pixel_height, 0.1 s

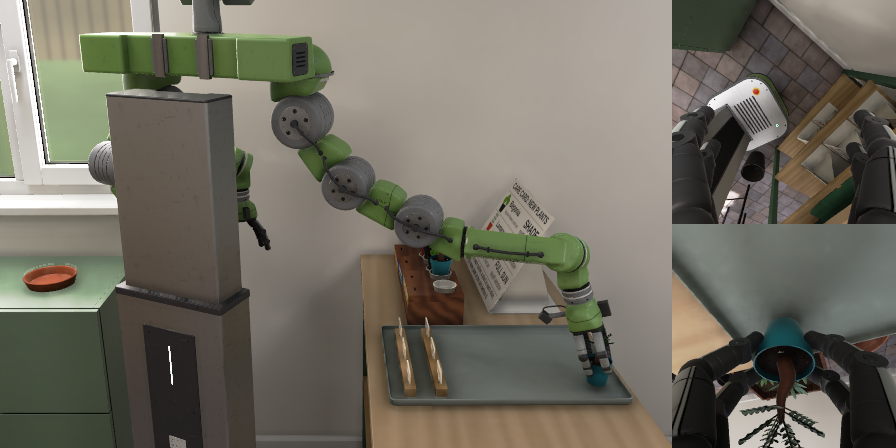R 549 736 1301, 32 94 -12, 34 0 94, 37, tips 19 -26 147, 18 27 147, -18 27 146, -18 -27 147. L -275 680 1861, 0 100 0, 82 0 57, 126, tips 18 74 147, 18 -74 147, -18 -74 147, -18 74 147. Base. Camera 797, 0 31 95, 100 1 0

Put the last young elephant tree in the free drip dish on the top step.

R594349088500489500485t499513495i500483495m500484495r500517494 L241248117500500500500 B500500500
